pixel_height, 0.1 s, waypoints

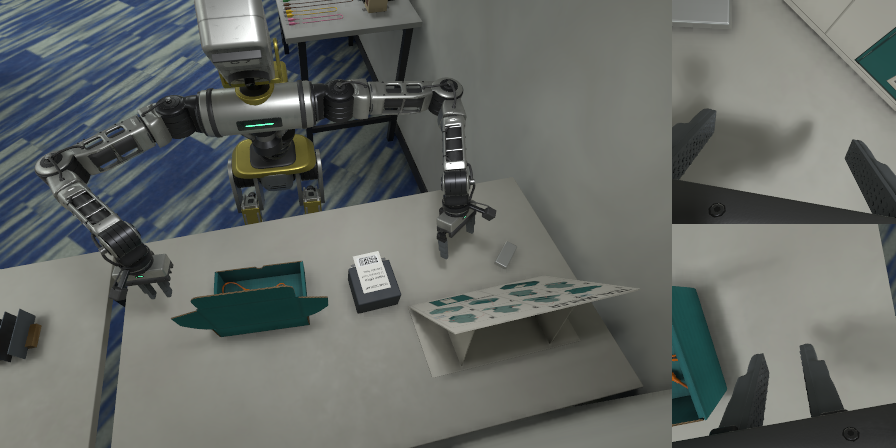R -442 842 332, 2 98 -17, -99 0 -14, 28. L 341 881 499, 24 93 -26, -73 0 -68, 110. Base. Camera 979, 0 84 53, 100 0 0

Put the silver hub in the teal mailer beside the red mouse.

R160291137500500500500 L465240092499502500500 B500500500
